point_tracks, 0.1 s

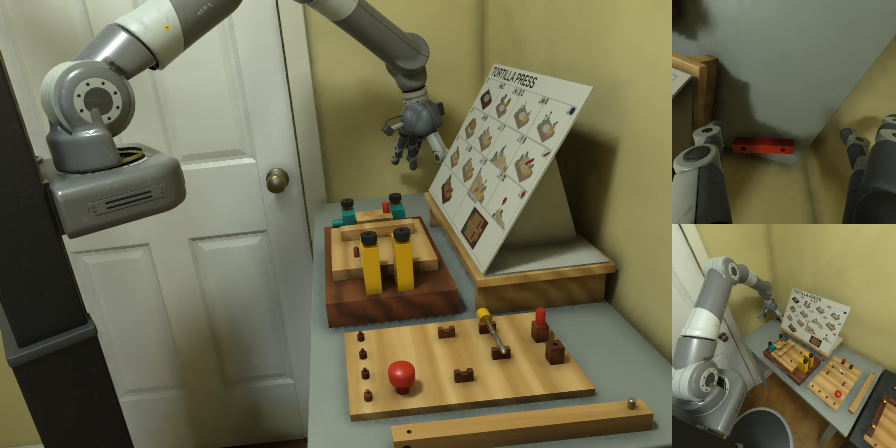R 234 -134 1284, 27 87 41, -38 -30 88, 152, tips 0 -92 176, 30 124 158, 0 89 178, -30 124 157. Base. Camera 461, -11 -93 -36
0: (419.9, 122.6, 1.235)
1: (449.6, 176.5, 1.209)
2: (411.9, 162.0, 1.360)
3: (0.000, -0.092, 0.176)
4: (0.030, 0.124, 0.158)
5: (0.000, 0.089, 0.178)
6: (-0.030, 0.124, 0.157)
base: (0.000, 0.000, 0.000)

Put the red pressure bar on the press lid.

0: (442.8, 123.8, 1.235)
1: (473.9, 177.3, 1.210)
2: (433.1, 162.6, 1.360)
